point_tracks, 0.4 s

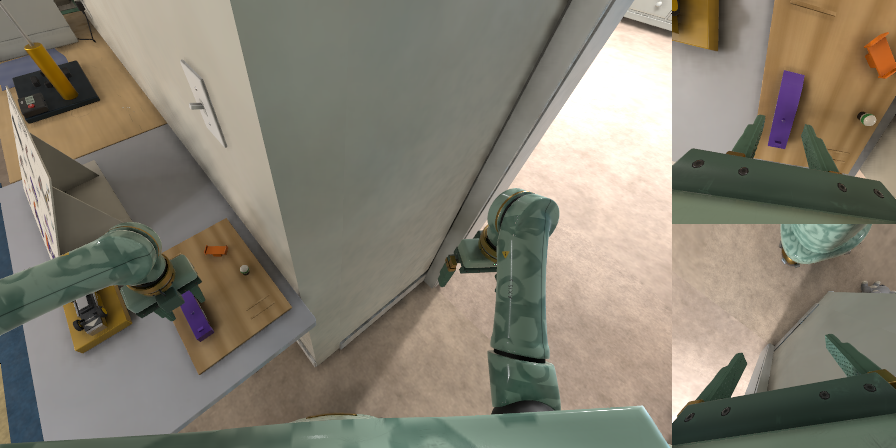R 279 113 623, 0 59 81, -100 4 -3, 110. L -306 164 613, 0 59 81, 79 -50 36, 52. Base. Camera 660, 0 -59 -81
0: (495.8, 247.3, 0.526)
1: (501.8, 276.4, 0.625)
2: (439.5, 279.3, 0.621)
10: (155.5, 278.2, 0.516)
11: (200.8, 293.8, 0.626)
12: (166.4, 315.1, 0.600)
base: (0.000, 0.000, 0.000)

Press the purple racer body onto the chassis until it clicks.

0: (495.8, 247.4, 0.525)
1: (501.8, 276.5, 0.624)
2: (439.5, 279.4, 0.620)
10: (157.3, 280.2, 0.521)
11: (202.0, 295.2, 0.631)
12: (168.0, 316.3, 0.606)
